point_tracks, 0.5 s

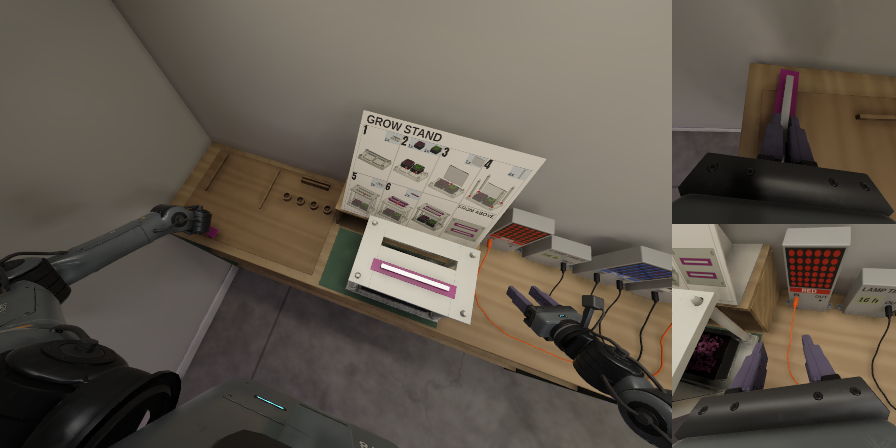R 497 182 625, 0 -40 92, 100 0 0, 50. L -548 -18 874, -63 -5 78, 46 -83 32, 11. Base. Head 20 69. Camera 854, 0 -36 -93
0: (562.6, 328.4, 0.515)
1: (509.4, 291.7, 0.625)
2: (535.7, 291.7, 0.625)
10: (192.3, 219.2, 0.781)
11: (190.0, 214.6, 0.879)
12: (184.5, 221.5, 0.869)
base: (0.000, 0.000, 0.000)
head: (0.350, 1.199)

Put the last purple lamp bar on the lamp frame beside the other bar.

10: (193.7, 217.8, 0.748)
11: (192.5, 212.3, 0.848)
12: (188.3, 216.6, 0.842)
